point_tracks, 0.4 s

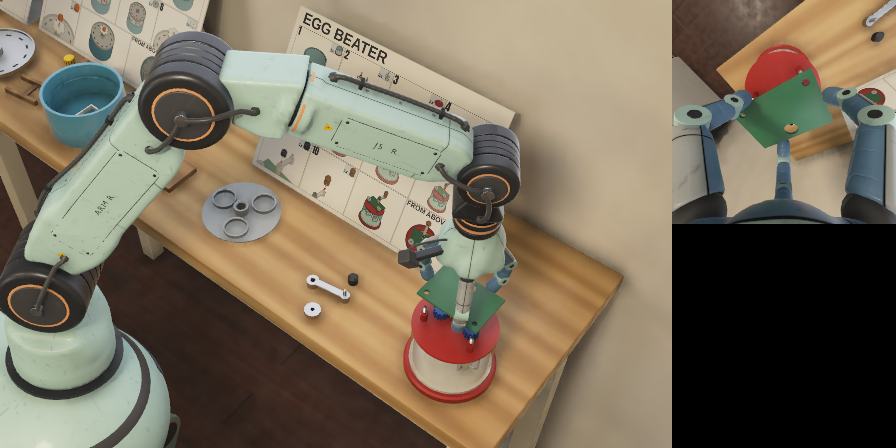R 172 96 1223, -1 65 76, 18 -75 64, 84, tips 0 -49 147, 48 28 146, -39 22 146. Base. Camera 1170, 0 -65 -76
0: (472.3, 237.1, 1.132)
1: (457.5, 323.9, 1.190)
2: (464.0, 263.3, 1.257)
3: (0.000, -0.049, 0.147)
4: (0.048, 0.028, 0.146)
5: (-0.039, 0.022, 0.146)
base: (0.000, 0.000, 0.000)

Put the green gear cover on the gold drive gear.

0: (477.2, 238.3, 1.155)
1: (458.5, 323.4, 1.207)
2: (463.2, 275.6, 1.270)
3: (0.000, -0.041, 0.146)
4: (0.043, 0.023, 0.146)
5: (-0.031, 0.015, 0.145)
